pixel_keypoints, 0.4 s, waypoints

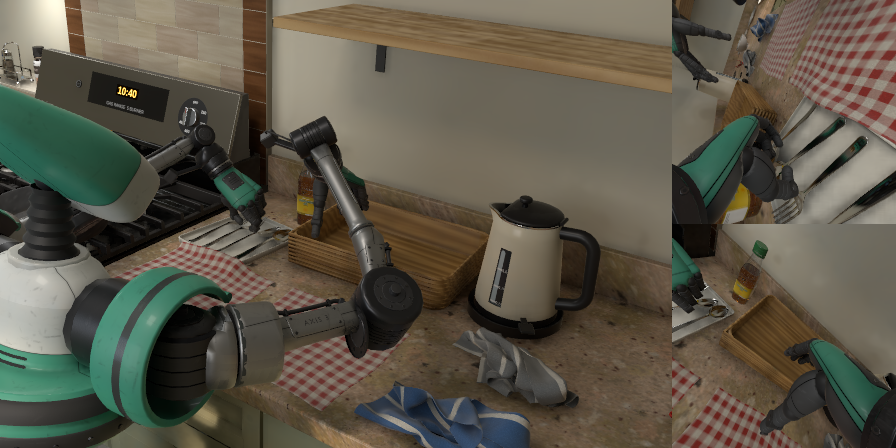R -9 -6 1357, -4 91 42, 48 -35 80, 96, tips 15 -12 123, 21 106 124, 4 106 125, -13 107 122, -28 104 102. L -196 10 1598, 22 77 60, -67 -34 67, 18, tips 16 -23 107, 17 -69 108, 6 -43 74, -10 -40 66, -21 -39 60. Base. Camera 1638, 4 -91 -42

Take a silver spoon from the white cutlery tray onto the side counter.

L395443501408503500416510502t500497499i500504499m500500500r500499500l500500500 B500500500
